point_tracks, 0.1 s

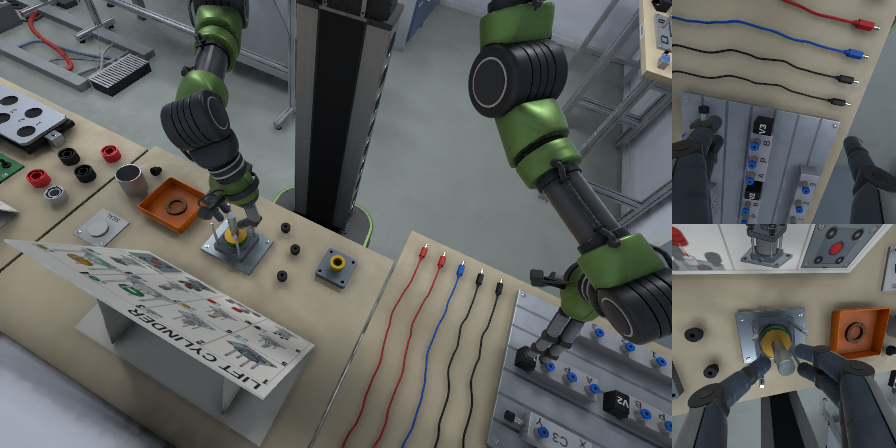R -210 -14 720, -28 47 84, -86 -51 -1, 26, tips 0 -23 145, 12 20 146, -12 21 147. L 372 168 646, -11 56 82, 35 -75 55, 126, tips 0 75 145, 12 -74 147, -12 -74 147. Base. Camera 726, 10 -56 -82
0: (233.6, 182.9, 0.620)
1: (240.8, 222.1, 0.720)
2: (221.0, 210.5, 0.720)
3: (0.000, -0.023, 0.145)
4: (0.012, 0.020, 0.146)
5: (-0.012, 0.021, 0.147)
10: (585.5, 288.7, 0.547)
11: (541.5, 281.5, 0.686)
12: (538.7, 354.0, 0.605)
13: (0.000, 0.075, 0.145)
14: (0.012, -0.074, 0.147)
15: (-0.012, -0.074, 0.147)
base: (0.000, 0.000, 0.000)

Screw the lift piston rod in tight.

0: (235.7, 175.9, 0.628)
1: (243.2, 215.7, 0.729)
2: (219.0, 215.7, 0.712)
3: (0.000, -0.023, 0.146)
4: (0.012, 0.022, 0.146)
5: (-0.012, 0.022, 0.147)
10: (585.5, 289.0, 0.547)
11: (541.5, 281.7, 0.686)
12: (538.7, 354.3, 0.605)
